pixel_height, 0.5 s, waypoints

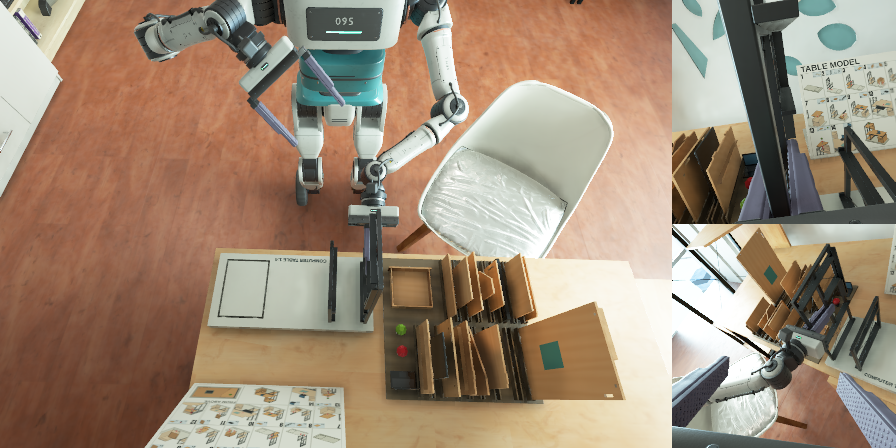R -35 607 553, 65 66 -37, -76 55 -35, 128. L 107 865 295, -3 25 -97, -100 0 3, 10. Base. Camera 1108, 1 90 44, 100 -2 0

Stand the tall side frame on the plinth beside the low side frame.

R315120501 L371269244500500500515 B500500500
